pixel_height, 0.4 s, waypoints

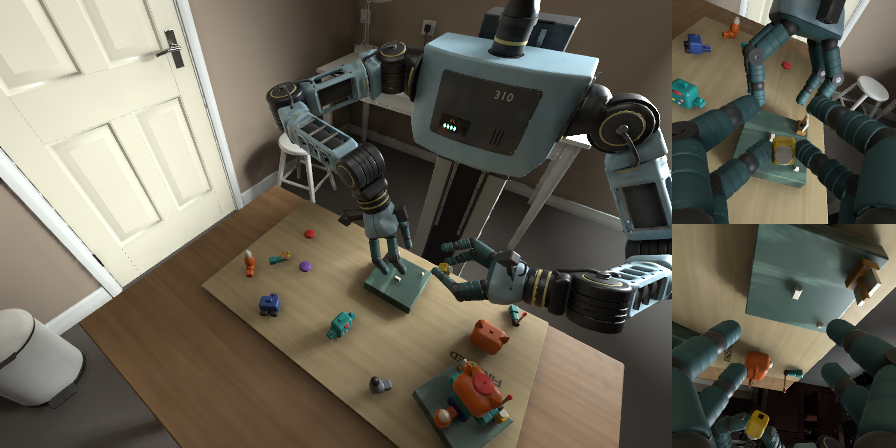R 135 517 418, 40 89 -21, 33 7 94, 59, tips 19 -38 131, 19 38 131, -19 37 131, -19 -38 131. L 211 465 355, -76 34 56, 46 -33 83, 34, tips 19 25 131, 19 -25 131, -19 -15 129, -19 15 129. Base. Camera 650, 1 71 70, 100 -1 0

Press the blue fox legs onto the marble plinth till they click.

R379259130492485508501t500500500i500500500m500500500r500500500 L439261172492481489501t500500500i500499500m500515493r500485493 B500500500
